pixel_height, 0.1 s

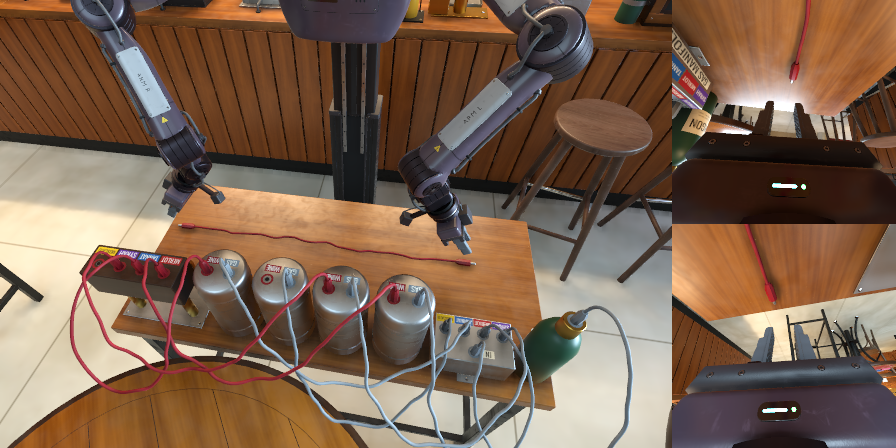R -454 750 675, -52 85 9, -24 -5 -97, 28. L 285 750 539, 52 84 -11, 16 3 99, 28. Base. Camera 859, -3 78 63, 100 3 0

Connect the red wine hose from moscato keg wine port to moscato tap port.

R180209086507494504500 L468245084502504495500 B500500500
